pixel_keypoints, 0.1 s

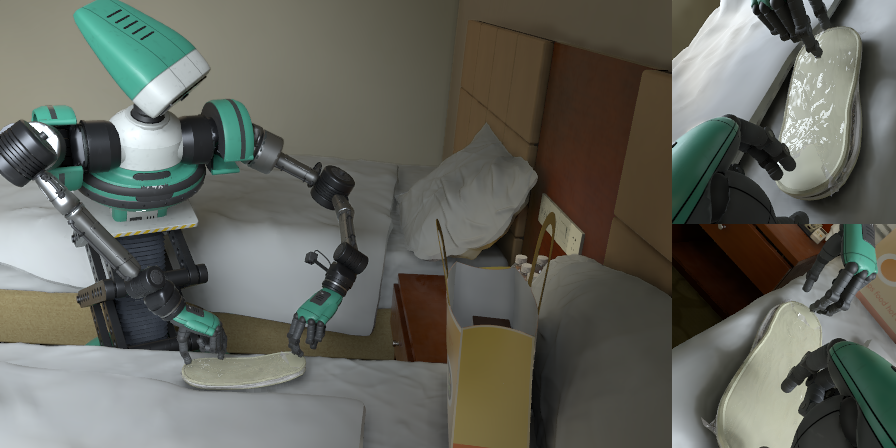R -280 282 1437, 0 93 36, 96 -9 25, 35, tips 15 12 124, 15 81 125, 6 43 74, -10 40 66, -21 39 59. L -67 274 1502, -12 96 26, 63 -13 76, 36, tips 15 -21 124, 24 -73 125, 6 -73 125, -10 -40 66, -21 -39 60. Camera 819, 5 -94 -34

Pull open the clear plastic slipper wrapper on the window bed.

R367624501359701501382698499t500500500i500500500m500500500r500500499l501500499 L475607500476677498462685502t500500500i500500500m500501500r500500500l500500500
